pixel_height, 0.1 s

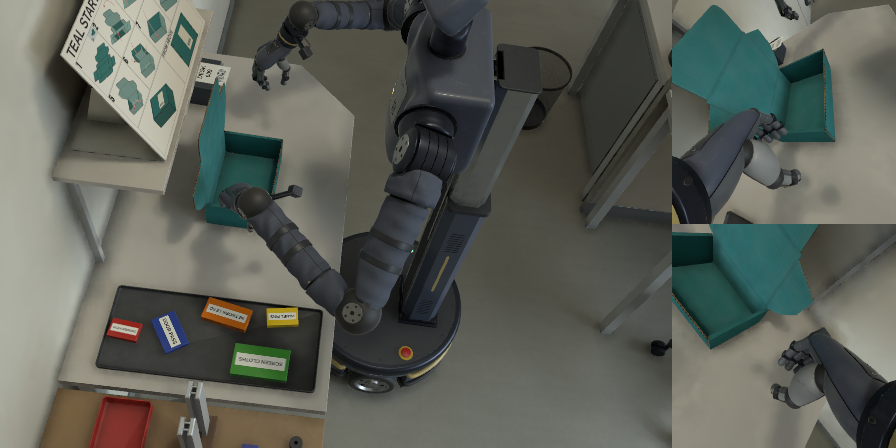R -29 1369 1340, 17 99 4, -96 17 -24, 30, tips 15 24 124, 21 69 125, 4 69 125, -13 70 122, -27 71 109. L -80 1394 922, 0 100 0, 41 0 -91, 59, tips 14 -10 125, 21 -84 126, 4 -84 125, -12 -85 121, -27 -87 109. Base. Camera 1531, 8 83 55, 99 -10 0

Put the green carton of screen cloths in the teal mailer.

R274082162500500500500t500500500i500500500m500500500l500500500 L246227135501507499518t501511500i500488500m500488500r500489500l500491497 B500500500
